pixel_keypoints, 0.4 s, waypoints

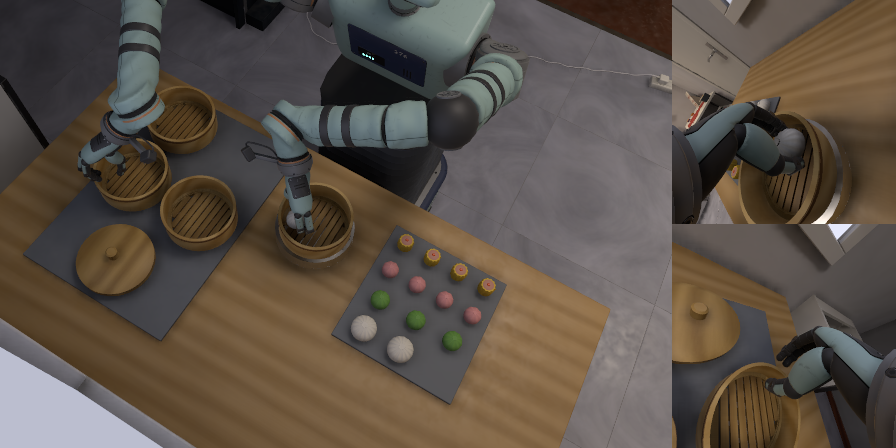R -442 -98 1129, -6 44 90, -96 20 -17, 28, tips 13 19 104, 18 59 105, 4 60 105. L -75 -11 1150, -7 44 90, -36 -85 39, 35, tips 13 -15 104, 17 -63 105, 3 -63 105. Base. Camera 1916, 7 -44 -89

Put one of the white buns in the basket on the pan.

R254371500t500500500i500500500m500500500 L462459528458490523465515528t500490498i500506499m500504499 B500500500
